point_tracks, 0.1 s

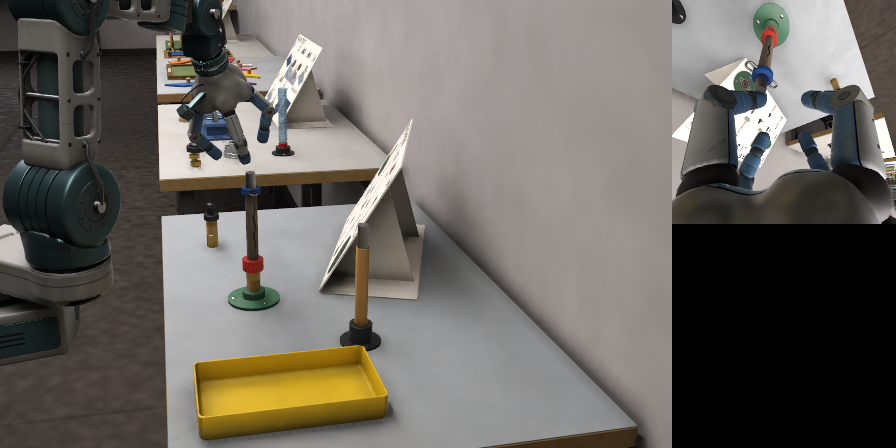R -178 -148 1380, 19 73 66, -31 -59 74, 68, tips 0 -43 157, 44 0 157, 0 43 157, -43 0 157. Base. Camera 642, 1 -94 -35
0: (218.4, 86.4, 1.301)
1: (242.9, 154.6, 1.347)
2: (232.7, 130.0, 1.413)
3: (0.000, -0.043, 0.157)
4: (0.044, 0.000, 0.157)
5: (0.000, 0.043, 0.157)
6: (-0.043, 0.000, 0.157)
base: (0.000, 0.000, 0.000)

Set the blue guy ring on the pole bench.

0: (225.7, 92.3, 1.276)
1: (249.3, 162.5, 1.320)
2: (239.2, 137.6, 1.386)
base: (0.000, 0.000, 0.001)
